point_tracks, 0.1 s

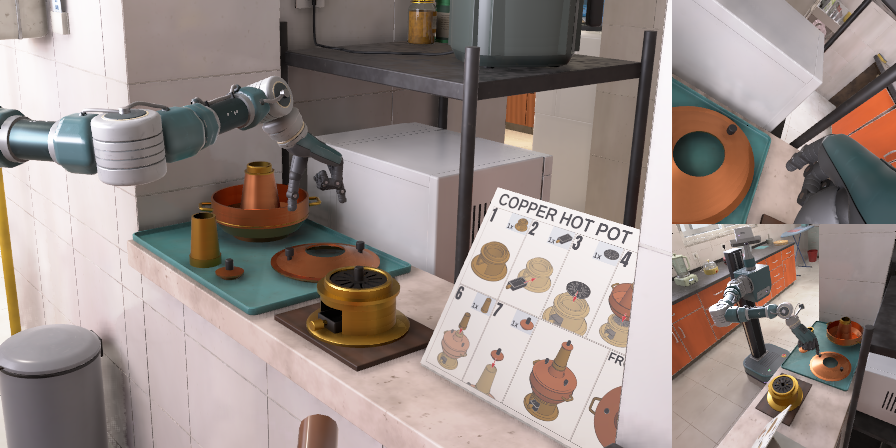R -33 -44 1591, 0 95 31, 88 -15 45, 61, tips 14 -5 124, 15 98 126, 6 44 74, -10 40 66, -22 40 59. Base. Camera 629, 0 -95 -31
0: (316.1, 134.7, 1.554)
1: (297.1, 202.1, 1.573)
2: (336.1, 196.0, 1.609)
3: (0.014, -0.005, 0.124)
4: (0.015, 0.098, 0.126)
5: (0.006, 0.044, 0.074)
6: (-0.010, 0.040, 0.066)
7: (-0.022, 0.040, 0.059)
base: (0.000, 0.000, 0.000)

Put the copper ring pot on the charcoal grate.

0: (304.6, 124.1, 1.602)
1: (287.2, 190.0, 1.618)
2: (323.3, 183.5, 1.661)
3: (0.015, -0.005, 0.124)
7: (-0.021, 0.039, 0.060)
